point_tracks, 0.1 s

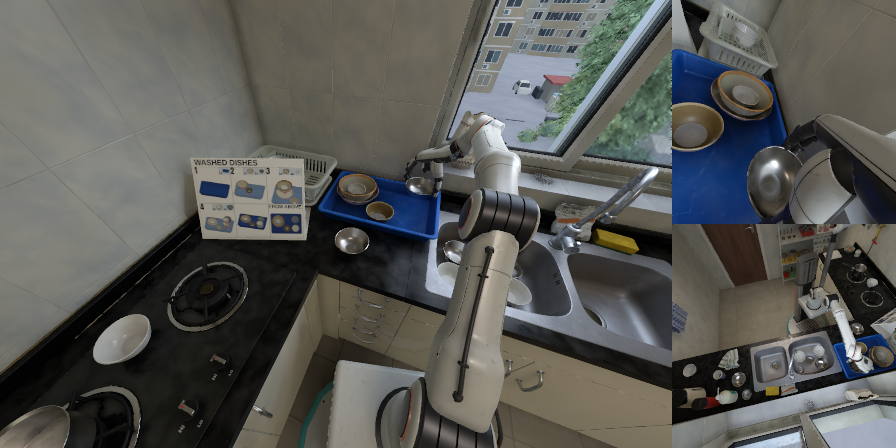R 351 -160 923, 0 70 71, -56 -58 58, 113, tips 21 -1 177, 34 134 178, 9 134 178, -14 59 80, -31 58 73. Base. Camera 1480, 0 -70 -71
0: (428.8, 157.7, 0.838)
1: (433.5, 192.5, 0.884)
2: (408.0, 176.7, 0.962)
3: (0.021, -0.001, 0.177)
4: (0.034, 0.134, 0.178)
5: (0.009, 0.134, 0.178)
6: (-0.014, 0.059, 0.080)
7: (-0.031, 0.058, 0.073)
base: (0.000, 0.000, 0.000)

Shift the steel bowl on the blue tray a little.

0: (427.2, 163.1, 0.853)
1: (430.4, 196.1, 0.904)
2: (408.2, 182.0, 0.973)
3: (0.022, 0.015, 0.179)
4: (0.033, 0.126, 0.179)
5: (0.009, 0.128, 0.178)
6: (-0.014, 0.060, 0.079)
7: (-0.030, 0.058, 0.072)
